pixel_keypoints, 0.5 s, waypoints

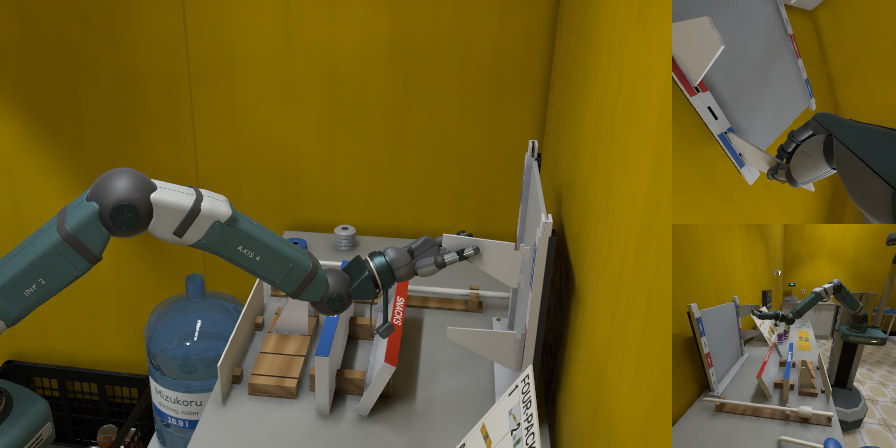R 217 36 1305, 83 -21 -52, 43 -37 82, 0, tips 16 33 126, 21 45 117, 5 44 114. Base. Camera 965, 0 -89 -45

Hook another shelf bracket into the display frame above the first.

R575558502638539501642530500t501528490i499489493m500489491 B500500500
